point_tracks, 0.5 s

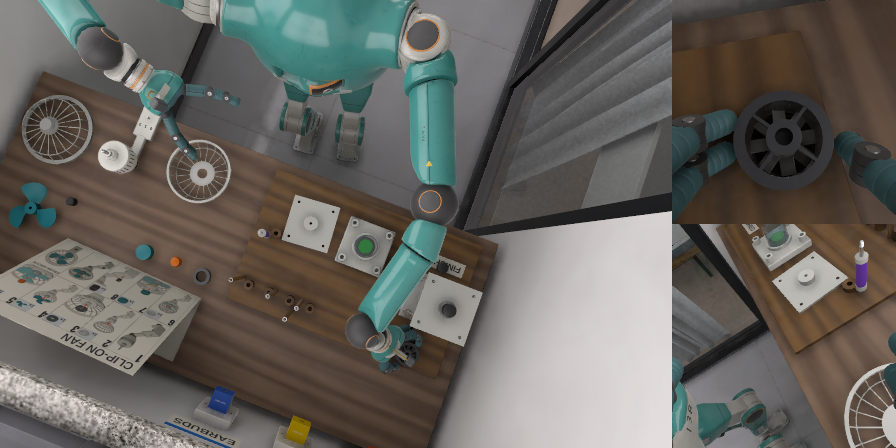R -266 -207 874, 67 46 59, -68 69 23, 126, tips 0 -75 146, 12 74 147, -12 74 147. L 174 323 1030, 51 43 75, -60 80 -6, 62, tips 0 41 146, 12 -37 147, -12 -38 147. Base. Camera 1086, 0 -7 -100
0: (158.1, 89.2, 0.804)
1: (231.3, 99.4, 0.857)
2: (189.5, 150.9, 0.891)
3: (0.000, -0.075, 0.146)
4: (0.012, 0.074, 0.147)
5: (-0.012, 0.074, 0.147)
10: (384.3, 341.5, 0.940)
11: (394.5, 365.0, 1.028)
12: (413.7, 338.3, 1.032)
13: (0.000, 0.041, 0.146)
14: (0.012, -0.037, 0.147)
15: (-0.012, -0.038, 0.147)
base: (0.000, 0.000, 0.000)

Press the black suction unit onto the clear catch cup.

0: (158.1, 89.2, 0.804)
1: (231.4, 99.5, 0.857)
2: (189.6, 151.0, 0.891)
10: (384.2, 341.4, 0.940)
11: (395.5, 363.4, 1.028)
12: (412.4, 339.9, 1.032)
13: (0.000, 0.035, 0.145)
14: (0.012, -0.032, 0.146)
15: (-0.012, -0.030, 0.147)
